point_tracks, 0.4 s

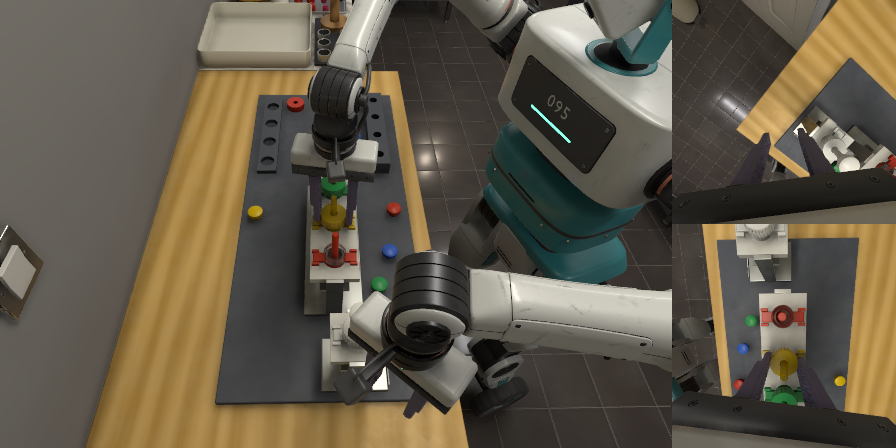R -4 -17 788, -2 61 79, -99 -12 7, 46. L 75 218 569, -2 61 79, -76 -52 39, 50. Base. Camera 777, 2 -61 -79
0: (333.7, 166.3, 0.693)
1: (350.8, 215.7, 0.786)
2: (314.6, 211.3, 0.791)
10: (405.2, 356.1, 0.474)
11: (370.9, 372.3, 0.582)
12: (414.2, 408.4, 0.555)
base: (0.000, 0.000, 0.000)

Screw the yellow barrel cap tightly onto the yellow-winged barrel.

0: (333.6, 166.1, 0.693)
1: (354.2, 217.1, 0.784)
2: (311.1, 209.5, 0.793)
10: (405.3, 355.8, 0.474)
11: (370.9, 372.1, 0.582)
12: (414.2, 408.2, 0.555)
